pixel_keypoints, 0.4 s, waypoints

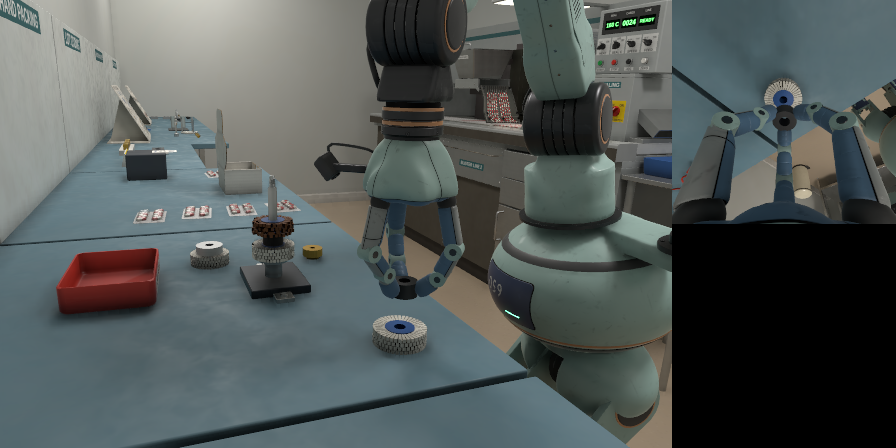R 72 59 537, -1 97 26, 80 -15 59, 22, tips 0 -18 146, 17 11 145, -16 10 146. Base. Camera 264, 2 -97 -26

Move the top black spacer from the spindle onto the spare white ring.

R569456512553625519573616503t500510495i489493494m511492494
